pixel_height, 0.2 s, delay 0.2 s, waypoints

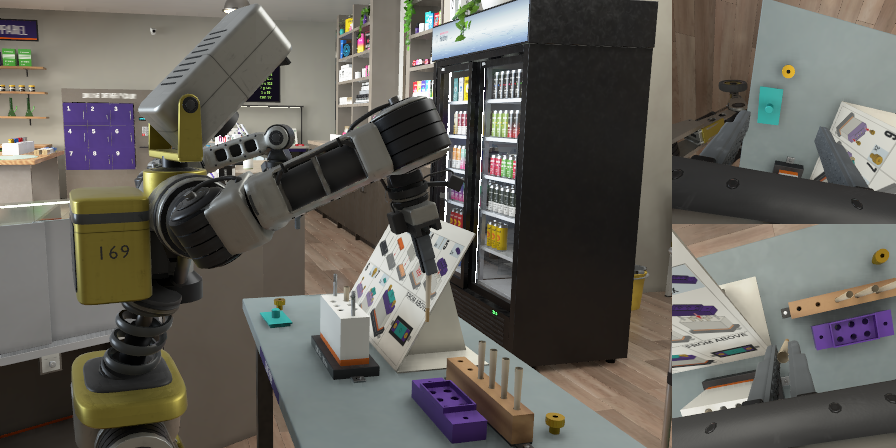R 167 261 1143, 29 96 7, 24 0 -97, 11. L -132 256 1562, 0 100 0, 97 0 24, 72. Base. Camera 479, 0 16 99, 100 -1 0

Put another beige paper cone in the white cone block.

R385251231500502500499 L279224222500499500500 B500500500
